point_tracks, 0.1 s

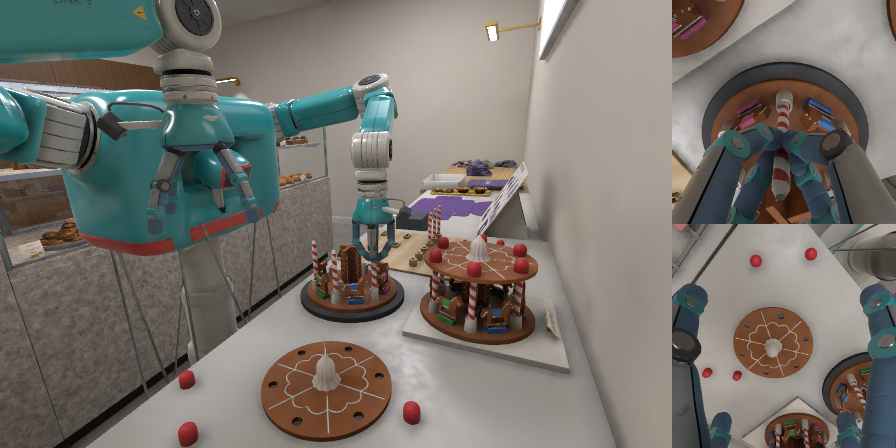R -163 -18 423, 5 96 26, 46 -26 85, 126, tips 0 -73 123, 72 0 123, 0 72 123, -72 0 123. L 78 65 685, 5 96 29, -20 29 -94, 4, tips 0 7 122, 8 0 123, 0 -11 123, -9 0 122. Base. Camera 1224, -5 -96 -27
0: (192.0, 109.7, 0.391)
1: (154.4, 223.5, 0.360)
2: (246.3, 197.9, 0.485)
3: (0.000, -0.073, 0.123)
4: (0.072, 0.000, 0.123)
5: (0.000, 0.072, 0.123)
6: (-0.072, 0.000, 0.123)
10: (371.6, 197.9, 0.651)
11: (372.2, 256.9, 0.674)
12: (373.2, 252.4, 0.697)
13: (0.000, 0.007, 0.122)
14: (0.008, 0.000, 0.123)
15: (0.000, -0.011, 0.123)
16: (-0.009, 0.000, 0.122)
base: (0.000, 0.000, 0.000)

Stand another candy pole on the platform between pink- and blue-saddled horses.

0: (191.9, 109.7, 0.391)
1: (154.3, 223.4, 0.360)
2: (246.2, 197.9, 0.485)
10: (371.6, 199.5, 0.652)
11: (372.3, 257.9, 0.678)
12: (373.1, 254.2, 0.696)
13: (0.000, -0.003, 0.116)
14: (-0.011, -0.002, 0.110)
15: (0.000, 0.009, 0.110)
16: (0.009, -0.002, 0.111)
